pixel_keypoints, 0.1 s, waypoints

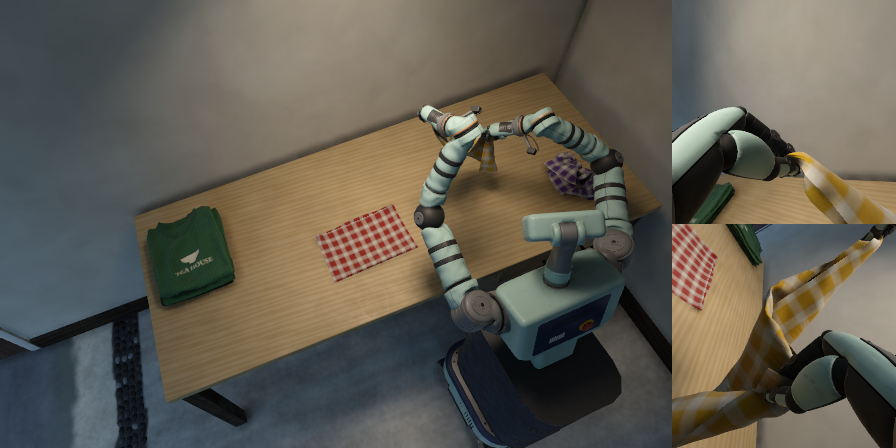R 512 -287 1598, -7 13 99, -98 -19 -4, 0, tips 13 30 105, 17 40 105, 4 41 106. L 274 -321 1446, 0 -5 100, 84 54 2, 0, tips 11 -35 105, 18 -40 105, 4 -39 106. Base. Camera 2394, -9 -50 -86

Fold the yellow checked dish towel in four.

R672339491659360491653358491t504532483i498480489m500489494 L591328507587347505583341506t506467482i496522488m500512492 B500500500
